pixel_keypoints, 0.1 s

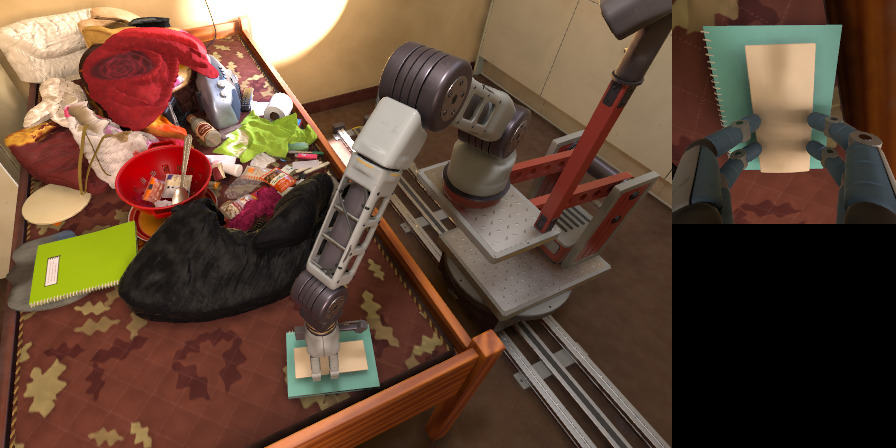R -28 292 888, 0 68 74, 12 73 -67, 51, tips 18 -33 146, 18 34 147, -18 34 147, -18 -35 146. Base. Camera 1504, -1 -67 -74

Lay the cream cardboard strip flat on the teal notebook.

R485657505485678499488714511t500504500i500493499m500493499r500508499 B500500500
